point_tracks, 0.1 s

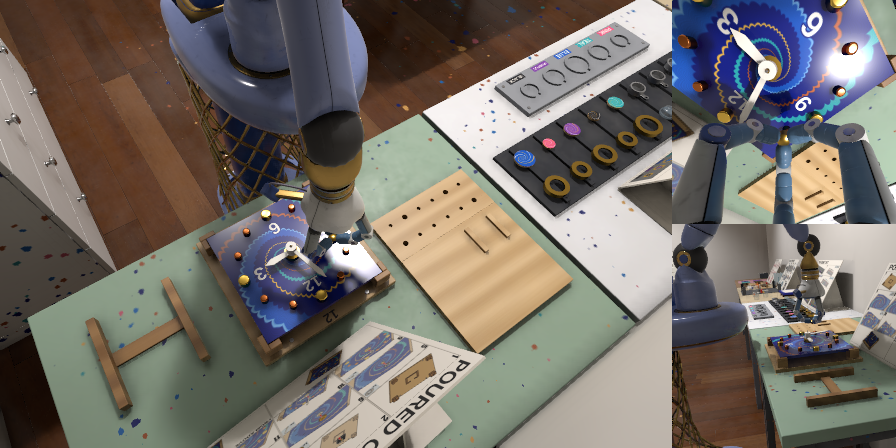R -5 26 713, 0 51 86, 63 -67 39, 10, tips 0 -14 131, 11 6 132, -11 6 132. Base. Camera 715, 1 -50 -86
0: (331.4, 197.8, 0.609)
1: (326.0, 244.9, 0.707)
2: (337.7, 232.4, 0.719)
3: (0.000, -0.014, 0.131)
4: (0.011, 0.006, 0.132)
5: (-0.011, 0.006, 0.132)
base: (0.000, 0.000, 0.000)

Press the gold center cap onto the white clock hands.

0: (295.5, 199.4, 0.608)
1: (296.7, 244.1, 0.707)
2: (304.8, 235.8, 0.715)
3: (0.000, -0.011, 0.130)
4: (0.007, 0.004, 0.129)
5: (-0.007, 0.003, 0.129)
